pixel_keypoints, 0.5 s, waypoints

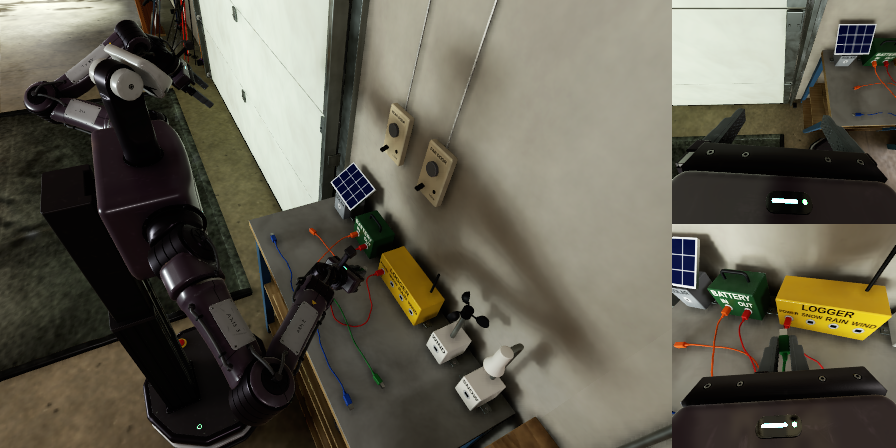R 70 143 1157, 54 2 84, 70 55 -46, 15. L -441 -442 1305, 53 38 76, 34 72 -60, 110. Base. Camera 1909, 7 -68 -73

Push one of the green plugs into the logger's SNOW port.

R514591567537590547540596551 L341270501373321501368291501
